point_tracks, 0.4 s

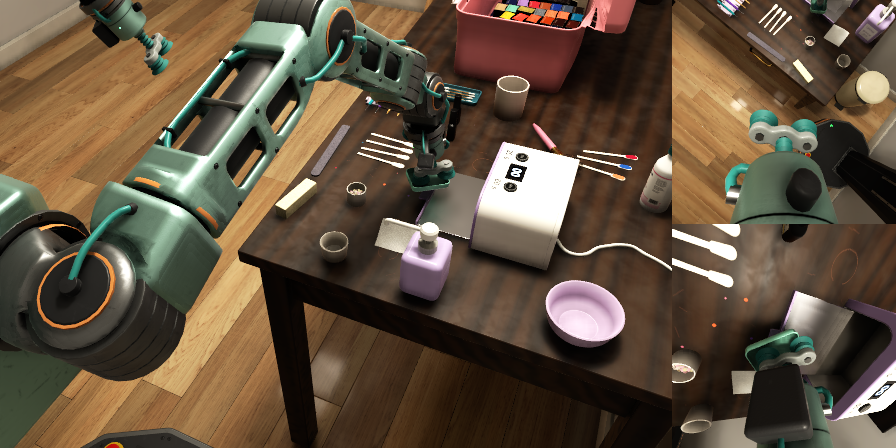R 180 -87 1089, 26 64 72, 95 -31 -7, 0. L -272 -261 939, 51 53 68, 4 77 -63, 40. Camera 1506, -3 -71 -70
0: (423.6, 125.9, 1.002)
1: (428.5, 177.3, 1.090)
2: (439.0, 173.8, 1.089)
10: (102.9, -3.0, 0.857)
11: (158.8, 68.8, 0.920)
12: (164.5, 46.0, 0.958)

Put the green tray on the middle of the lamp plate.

0: (452.7, 142.3, 1.002)
1: (457.4, 193.7, 1.087)
2: (468.5, 191.7, 1.082)
10: (102.9, -3.0, 0.857)
11: (158.8, 68.8, 0.920)
12: (164.4, 46.0, 0.958)
